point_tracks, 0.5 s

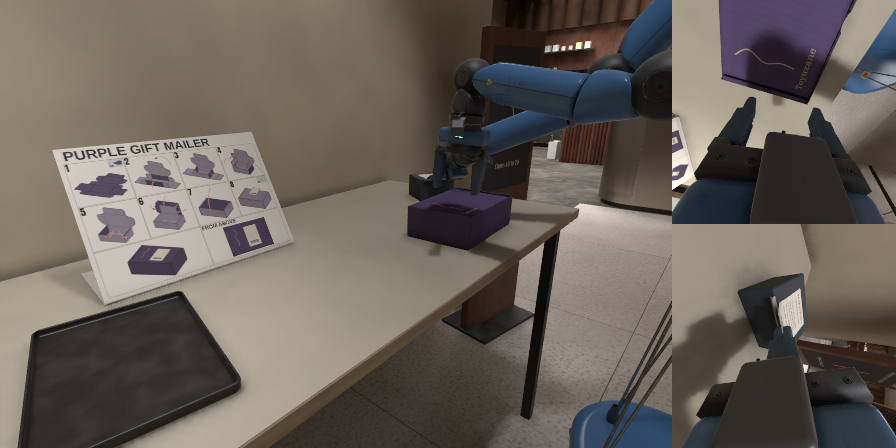R 341 -160 1246, -13 22 97, -12 -97 20, 0. L 267 -86 857, -4 94 34, 78 24 -57, 76. Base. Camera 335, -3 -95 -31
0: (456.7, 159.3, 1.130)
1: (441.1, 176.3, 1.244)
2: (440.0, 170.4, 1.249)
10: (463.7, 129.2, 0.816)
11: (476.7, 188.6, 0.830)
12: (435.0, 180.4, 0.885)
base: (0.000, 0.000, 0.000)

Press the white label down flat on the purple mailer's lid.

0: (458.8, 146.8, 1.110)
1: (442.8, 165.3, 1.224)
2: (441.6, 159.3, 1.228)
10: (461.7, 121.2, 0.834)
11: (463.8, 177.6, 0.863)
12: (442.0, 173.2, 0.893)
base: (0.000, 0.000, 0.001)
